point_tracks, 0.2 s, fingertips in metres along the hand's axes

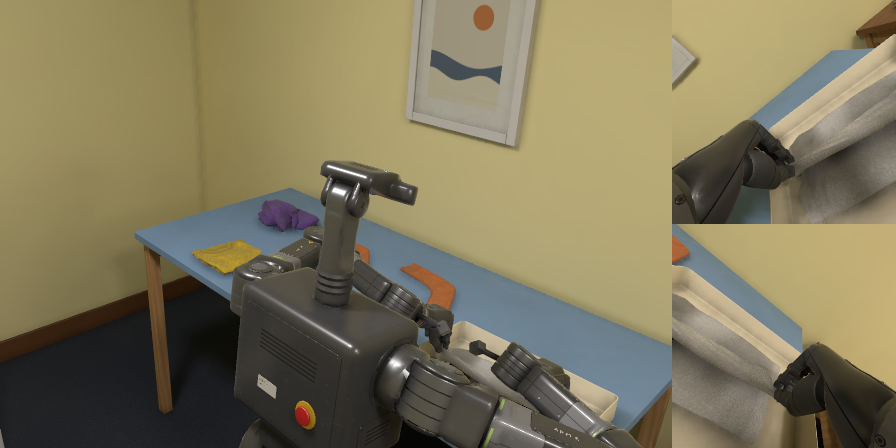R 425 367 1338, 16 82 55, 71 -48 52, 0, tips 15 39 124, 21 50 126, 4 48 124, -12 47 121, -28 49 109. L 249 286 1509, 16 82 55, -71 48 -52, 0, tips 15 -37 126, 22 -53 126, 4 -52 126, -13 -47 122, -28 -49 109. Base. Camera 1721, 3 -92 -40
0: (538.6, 357.9, 1.272)
1: (535.1, 401.4, 1.332)
2: (540.4, 395.4, 1.343)
3 thumb: (0.015, 0.039, 0.124)
4 index: (0.021, 0.050, 0.126)
5 middle: (0.004, 0.048, 0.124)
6 ring: (-0.012, 0.047, 0.121)
7 little: (-0.028, 0.049, 0.109)
10: (436.7, 305.9, 1.444)
11: (437.7, 346.5, 1.504)
12: (442.9, 341.6, 1.515)
13 thumb: (0.015, -0.037, 0.126)
14 index: (0.022, -0.053, 0.126)
15 middle: (0.004, -0.052, 0.126)
16 ring: (-0.013, -0.047, 0.122)
17 little: (-0.028, -0.049, 0.109)
base: (0.000, 0.000, 0.000)

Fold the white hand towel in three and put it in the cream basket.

0: (536.0, 363.9, 1.272)
1: (532.7, 407.2, 1.332)
2: (537.9, 401.2, 1.343)
3 thumb: (0.019, 0.069, 0.109)
4 index: (0.019, 0.032, 0.117)
5 middle: (0.005, 0.041, 0.121)
10: (434.5, 311.2, 1.444)
11: (435.5, 351.6, 1.504)
12: (440.8, 346.7, 1.514)
13 thumb: (0.019, -0.073, 0.109)
14 index: (0.019, -0.031, 0.117)
15 middle: (0.005, -0.043, 0.121)
